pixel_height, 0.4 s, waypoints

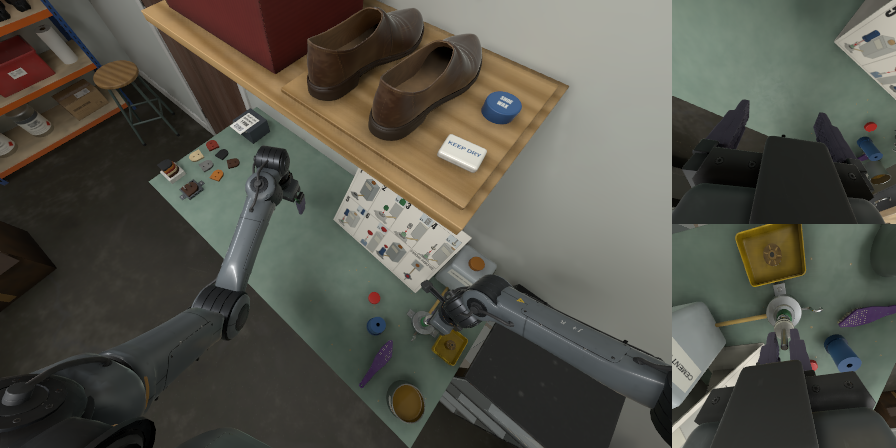R 297 837 88, 0 100 0, -67 0 -75, 19. L -157 727 424, 0 100 0, 93 0 -37, 94. Base. Camera 935, 0 90 44, 100 0 0

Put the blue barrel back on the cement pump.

R433317123500498500545 B500500500
